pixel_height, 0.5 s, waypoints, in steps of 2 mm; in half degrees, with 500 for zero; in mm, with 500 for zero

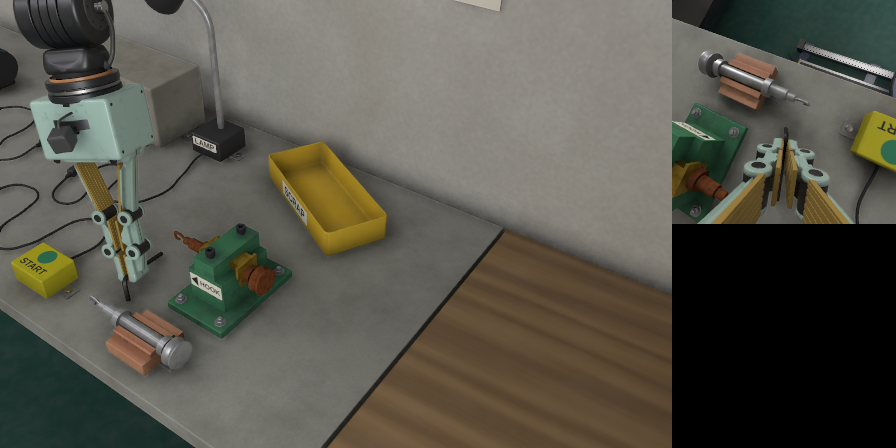R -279 642 713, 12 96 -26, -93 20 30, 4. Camera 1482, 1 62 78, 100 -1 0

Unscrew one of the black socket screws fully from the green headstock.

R130262420500500500526
